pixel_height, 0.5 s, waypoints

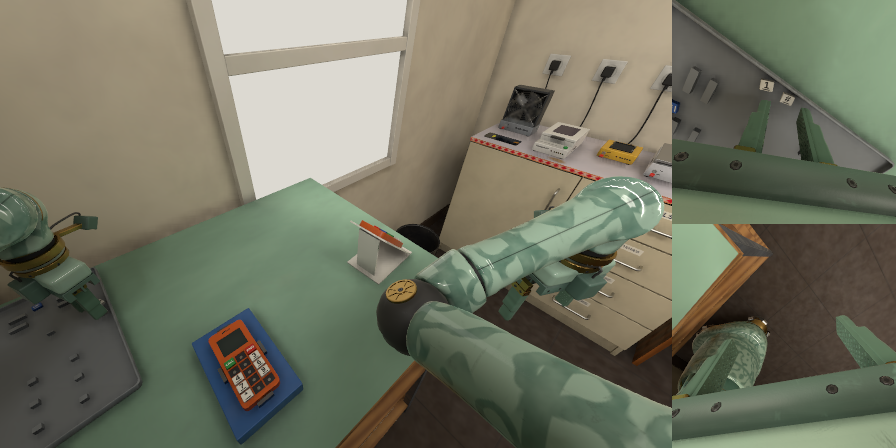R 354 414 280, 0 100 0, 97 0 23, 110. L -446 429 283, 0 100 0, 93 0 -37, 31. Base. Camera 462, 0 63 77, 100 0 0

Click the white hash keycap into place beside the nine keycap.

R535304047 L091307031500500500500 B500500500
